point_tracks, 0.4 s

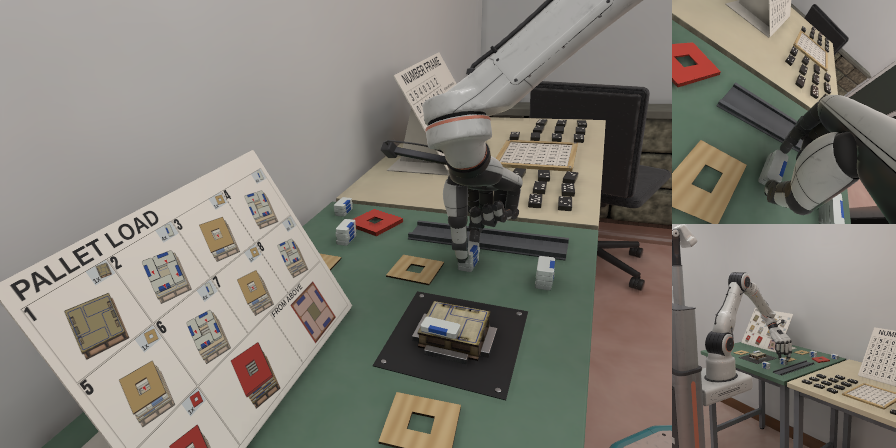R 240 34 915, 9 91 42, 52 -40 76, 29, tips 21 31 177, 22 101 178, 9 62 104, -14 57 93, -30 56 84. Base. Camera 483, -9 -90 -42
0: (469.4, 179.3, 0.865)
1: (463.4, 247.6, 0.897)
2: (472.1, 236.1, 0.934)
3: (0.021, 0.031, 0.177)
4: (0.022, 0.101, 0.178)
5: (0.009, 0.062, 0.104)
6: (-0.014, 0.057, 0.093)
7: (-0.030, 0.056, 0.084)
base: (0.000, 0.000, 0.000)

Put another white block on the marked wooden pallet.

0: (469.7, 172.0, 0.853)
1: (465.1, 239.6, 0.890)
2: (471.0, 232.0, 0.915)
3: (0.022, 0.041, 0.175)
4: (0.023, 0.091, 0.176)
5: (0.009, 0.062, 0.096)
6: (-0.014, 0.057, 0.086)
7: (-0.029, 0.057, 0.078)
